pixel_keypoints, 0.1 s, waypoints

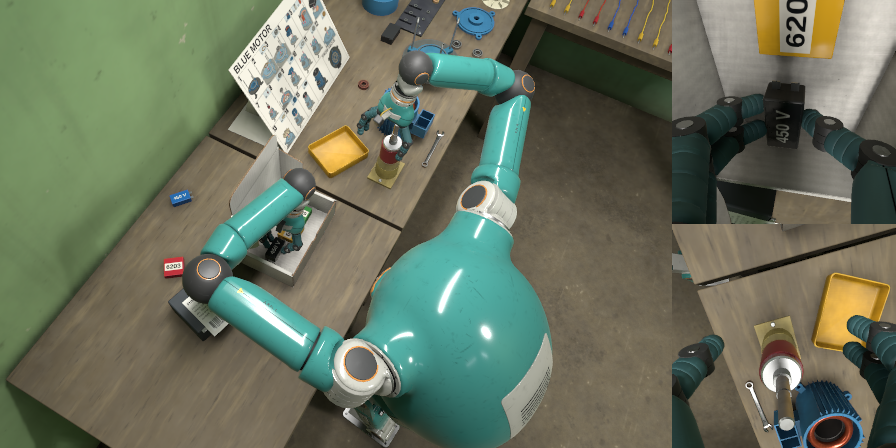R 113 -205 1335, -24 54 80, -75 -63 20, 97, tips 0 -58 146, 12 57 146, -12 57 147. L -148 53 1358, -29 60 75, 87 49 -6, 25, tips 0 21 145, 12 -21 146, -12 -21 146. Base. Camera 2086, 5 -46 -89

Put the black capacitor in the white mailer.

R560324500562396501527356500t500500500i500500501m500500500 L451493514446539514436530513t500491497i500508498m500507498 B500500500
